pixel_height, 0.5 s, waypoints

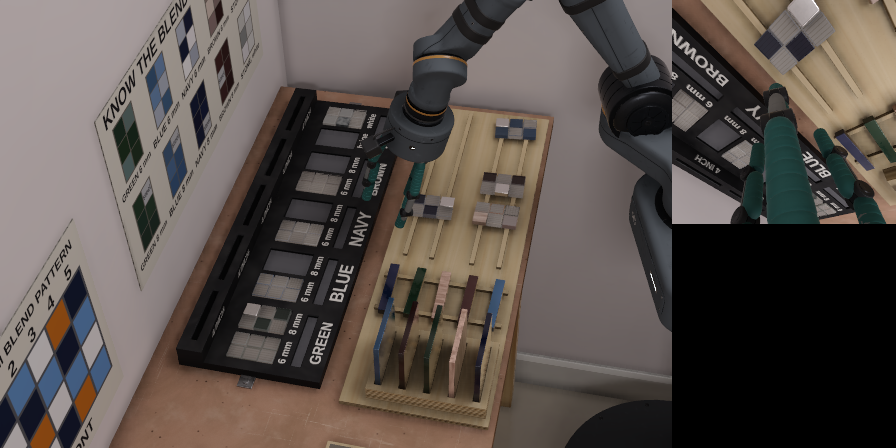R 18 1229 1305, -25 97 6, 94 26 -22, 70. Base. Camera 1309, -4 70 71, 100 6 0

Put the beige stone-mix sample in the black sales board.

R423184070500500499500 B500500500
